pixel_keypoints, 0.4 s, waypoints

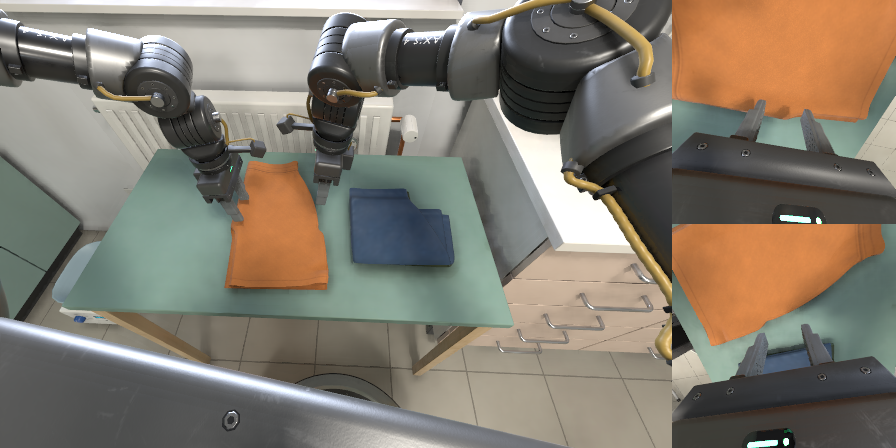R -30 -74 613, -16 57 80, 2 -81 58, 48. L -210 -40 630, 11 59 80, -2 81 -59, 50. Base. Camera 562, 0 -59 -81

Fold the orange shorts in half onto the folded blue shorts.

R485397520477479517479443516 L377410507398490508405453506 B500500500
